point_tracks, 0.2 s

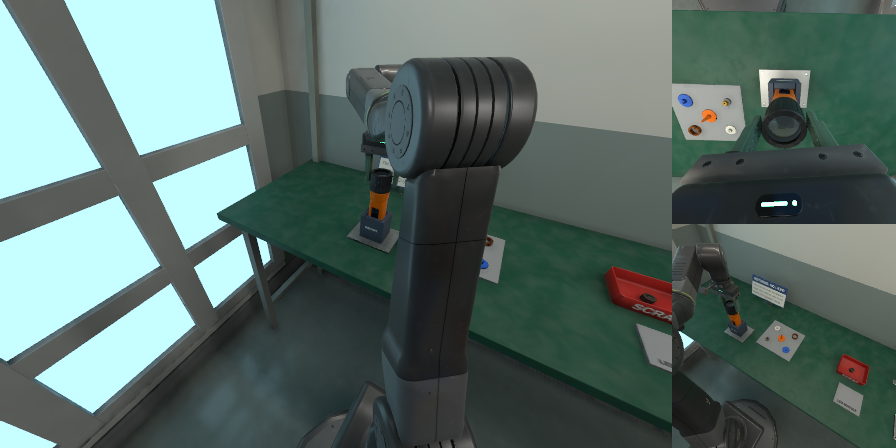R 122 -120 680, 0 80 60, -90 -26 35, 63. Base. Camera 512, 0 -80 -60
0: (385.9, 132.8, 0.608)
1: (395.8, 181.3, 0.666)
2: (365.9, 175.1, 0.694)
base: (0.000, 0.000, 0.000)

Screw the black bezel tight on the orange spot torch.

0: (385.7, 132.8, 0.607)
1: (395.8, 177.9, 0.680)
2: (365.0, 178.4, 0.678)
